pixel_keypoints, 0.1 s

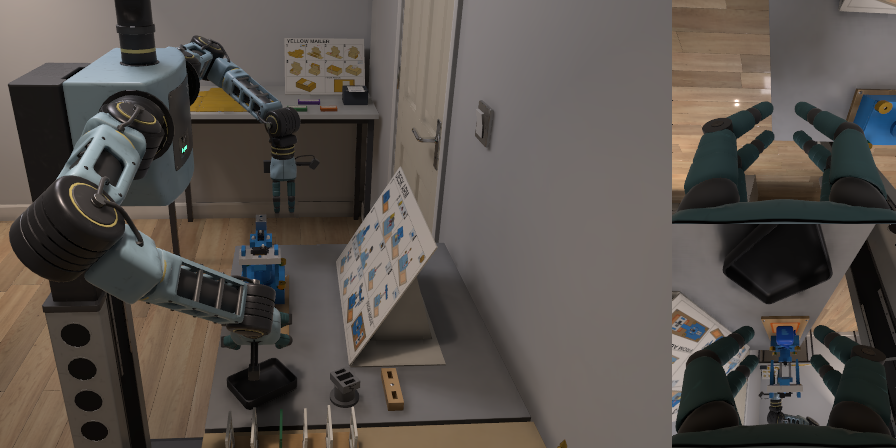R -141 200 1110, -7 33 94, -100 1 -8, 61, tips 19 -39 131, 19 39 131, -19 39 131, -19 -38 131. L -135 -49 1590, -2 90 43, 9 43 -90, 21, tips 19 19 131, 19 -19 131, -19 -19 131, -19 19 131. Base. Camera 1572, 2 -90 -43

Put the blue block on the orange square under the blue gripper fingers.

done
